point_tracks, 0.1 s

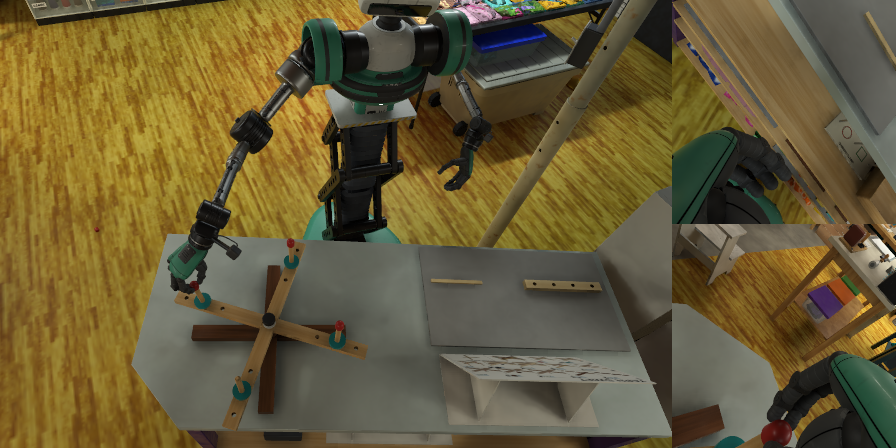R -366 155 1125, -8 58 81, -72 53 -45, 14, tips 15 32 124, 24 60 125, 6 62 125, -10 43 56, -22 42 51. L 390 -158 1558, -87 49 7, -49 -81 -33, 52, tips 15 -13 124, 21 -80 125, 4 -81 125, -12 -80 121, -27 -83 110. Base. Camera 2077, 8 -59 -80
0: (183.6, 259.3, 1.027)
1: (198.8, 279.4, 1.132)
2: (187.4, 287.2, 1.117)
3: (0.015, 0.032, 0.124)
4: (0.024, 0.060, 0.125)
5: (0.006, 0.062, 0.125)
6: (-0.010, 0.043, 0.056)
7: (-0.022, 0.042, 0.051)
10: (473.9, 161.8, 1.551)
11: (440.0, 170.1, 1.547)
12: (448.1, 187.1, 1.570)
13: (0.015, -0.013, 0.124)
14: (0.021, -0.080, 0.125)
15: (0.004, -0.081, 0.125)
16: (-0.012, -0.080, 0.121)
17: (-0.027, -0.083, 0.110)
base: (0.000, 0.000, 0.000)

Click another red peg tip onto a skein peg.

0: (178.6, 270.1, 1.009)
1: (192.0, 291.1, 1.111)
2: (185.2, 296.1, 1.101)
3: (0.016, 0.050, 0.118)
4: (0.022, 0.051, 0.122)
5: (0.006, 0.053, 0.121)
6: (-0.010, 0.042, 0.056)
7: (-0.021, 0.042, 0.051)
10: (473.9, 161.9, 1.551)
11: (440.0, 170.2, 1.547)
12: (448.2, 187.2, 1.570)
15: (0.004, -0.082, 0.125)
16: (-0.012, -0.080, 0.122)
17: (-0.027, -0.082, 0.109)
